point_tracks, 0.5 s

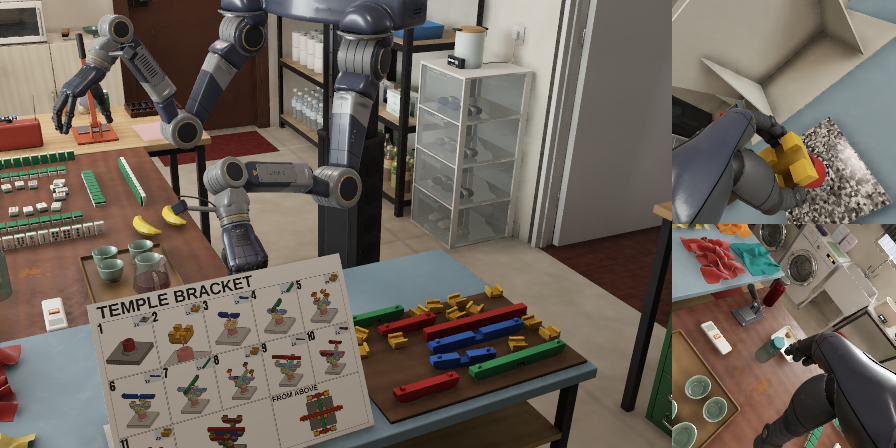R -595 -240 1724, -1 91 42, -68 30 -67, 96, tips 15 -12 123, 21 106 124, 4 106 125, -13 107 122, -28 104 102. L -191 141 1420, -2 90 43, -40 -40 82, 51, tips 15 -13 125, 24 -79 125, 7 -80 125, -10 -42 56, -22 -42 51. Base. Camera 837, 1 -91 -42
0: (79.2, 72.9, 1.673)
1: (107.8, 117.8, 1.762)
2: (63.6, 128.0, 1.685)
3: (0.015, -0.012, 0.123)
4: (0.021, 0.106, 0.124)
5: (0.004, 0.106, 0.125)
6: (-0.013, 0.107, 0.122)
7: (-0.028, 0.104, 0.102)
10: (235.5, 240.2, 1.368)
11: (232.9, 286.0, 1.449)
12: (243.5, 303.4, 1.390)
13: (0.015, -0.013, 0.125)
14: (0.024, -0.079, 0.125)
15: (0.007, -0.080, 0.125)
16: (-0.010, -0.042, 0.056)
17: (-0.022, -0.042, 0.051)
base: (0.000, 0.000, 0.000)

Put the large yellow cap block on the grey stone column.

0: (79.2, 72.9, 1.673)
1: (107.7, 117.8, 1.762)
2: (63.5, 128.0, 1.685)
10: (236.0, 244.4, 1.367)
11: (234.0, 291.3, 1.442)
12: (243.0, 305.4, 1.397)
13: (0.016, -0.030, 0.122)
14: (0.023, -0.070, 0.125)
15: (0.006, -0.071, 0.123)
